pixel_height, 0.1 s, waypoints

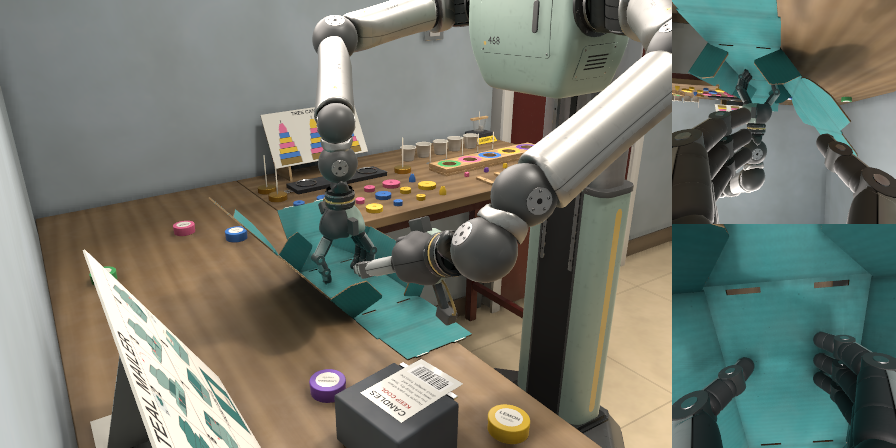R -8 545 1103, 1 100 1, 87 -1 49, 60, tips 0 -40 145, 23 38 147, 0 38 147, -23 38 147. L 59 391 817, -44 42 79, -88 0 -48, 65, tips 0 43 145, 23 -41 146, 0 -40 146, -23 -41 147. Base. Camera 566, -2 37 93, 100 5 0

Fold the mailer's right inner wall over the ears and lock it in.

R343273013499500501499t500501501i500501501m500499500r500500500 L385262174500500500501t500500500i500500500m500500500r500501500 B500499500
